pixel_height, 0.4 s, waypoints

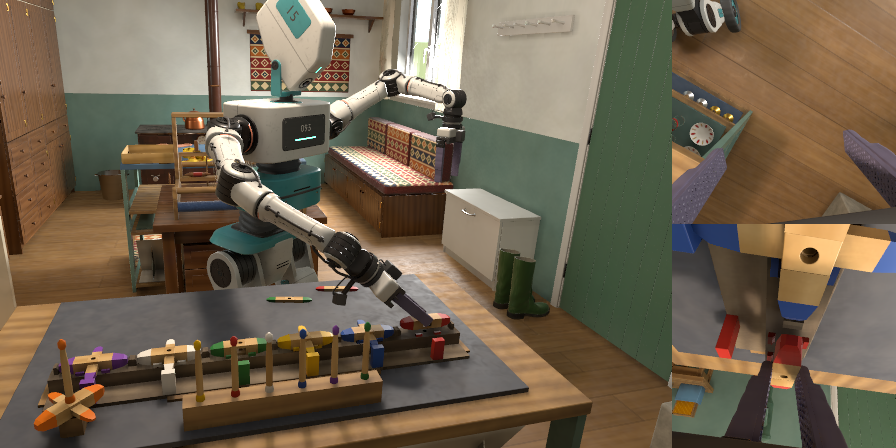R 212 543 1023, 72 66 19, -26 0 97, 25. L 396 371 1726, 0 100 0, 58 0 81, 128. Base. Camera 630, 1 31 95, 100 -3 0

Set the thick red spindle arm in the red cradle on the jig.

R421320075500501500475 L446174259 B500500500
